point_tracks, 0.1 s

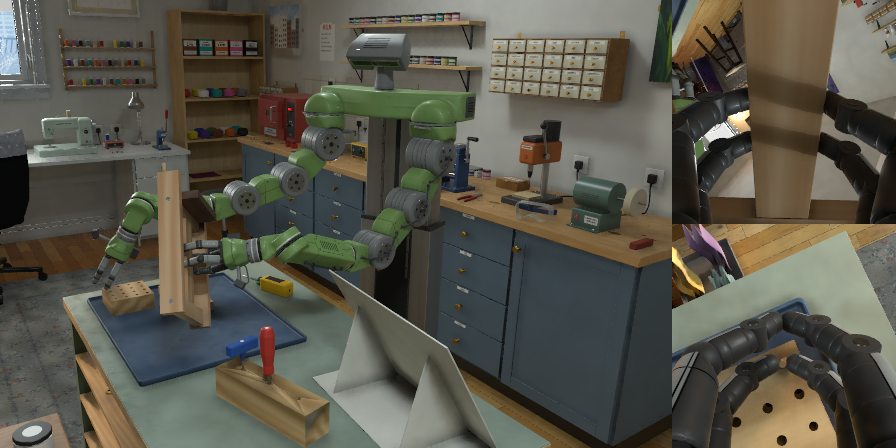R -688 168 1799, -50 85 15, -18 -28 95, 0, tips 19 -7 147, 18 5 147, -18 9 147, -18 -11 147. L -362 89 1486, -99 15 2, -7 -30 -95, 42, tips 18 30 143, 18 -28 144, -18 -28 144, -18 30 145. Base. Camera 747, 2 -96 -28
0: (119.9, 245.5, 1.780)
1: (101.0, 281.2, 1.789)
2: (102.2, 278.7, 1.808)
3: (0.019, -0.007, 0.147)
4: (0.018, 0.005, 0.147)
5: (-0.018, 0.009, 0.147)
6: (-0.018, -0.011, 0.147)
10: (235.2, 252.3, 1.483)
11: (182.7, 256.3, 1.456)
12: (190.4, 262.6, 1.516)
13: (0.018, 0.030, 0.143)
14: (0.018, -0.028, 0.144)
15: (-0.018, -0.028, 0.144)
16: (-0.018, 0.030, 0.145)
base: (0.000, 0.000, 0.000)

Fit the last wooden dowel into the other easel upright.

0: (119.7, 243.2, 1.778)
1: (100.8, 278.8, 1.788)
2: (102.0, 276.4, 1.806)
3: (0.019, -0.003, 0.145)
4: (0.018, -0.001, 0.145)
5: (-0.018, 0.002, 0.145)
6: (-0.018, -0.003, 0.144)
10: (235.3, 251.4, 1.483)
11: (183.8, 256.1, 1.463)
12: (189.6, 260.9, 1.508)
13: (0.018, -0.017, 0.117)
14: (0.019, 0.031, 0.102)
15: (-0.017, 0.031, 0.101)
16: (-0.017, -0.031, 0.101)
